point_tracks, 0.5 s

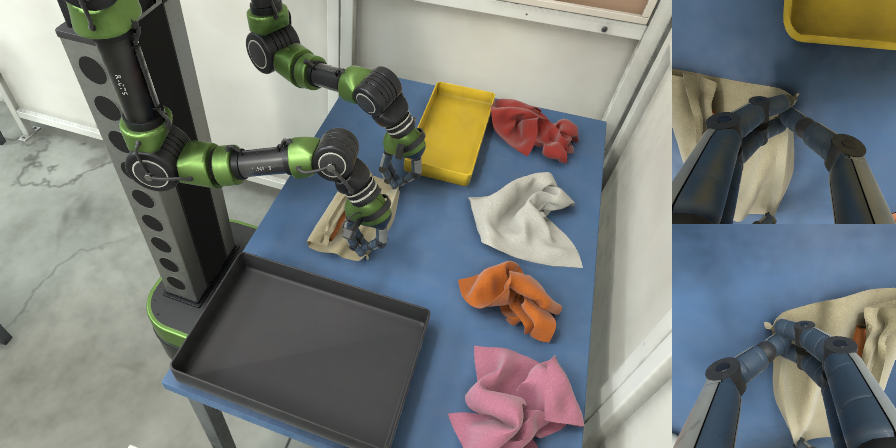R 57 47 1103, -3 65 76, -90 -35 26, 0, tips 0 -2 144, 12 0 146, -12 1 146. L 142 -99 1229, -3 65 76, 93 30 -21, 0, tips 0 5 145, 12 -4 147, -12 -4 147. Base. Camera 892, 0 -66 -75
0: (367.5, 206.4, 1.012)
1: (367.4, 247.5, 1.100)
2: (358.5, 244.0, 1.105)
3: (0.000, -0.002, 0.144)
4: (0.012, 0.000, 0.146)
5: (-0.012, 0.001, 0.146)
10: (403.8, 139.4, 1.138)
11: (401.2, 180.8, 1.227)
12: (392.9, 178.4, 1.231)
13: (0.000, 0.005, 0.145)
14: (0.012, -0.004, 0.147)
15: (-0.012, -0.004, 0.147)
base: (0.000, 0.000, 0.000)

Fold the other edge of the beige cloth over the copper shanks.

0: (365.1, 200.7, 1.003)
1: (365.1, 242.6, 1.092)
2: (356.1, 239.1, 1.097)
3: (0.000, 0.018, 0.132)
4: (0.012, -0.017, 0.137)
5: (-0.012, -0.017, 0.137)
10: (401.8, 133.7, 1.128)
11: (399.4, 175.8, 1.218)
12: (390.8, 173.3, 1.222)
13: (0.000, -0.017, 0.133)
14: (0.012, 0.015, 0.137)
15: (-0.012, 0.014, 0.137)
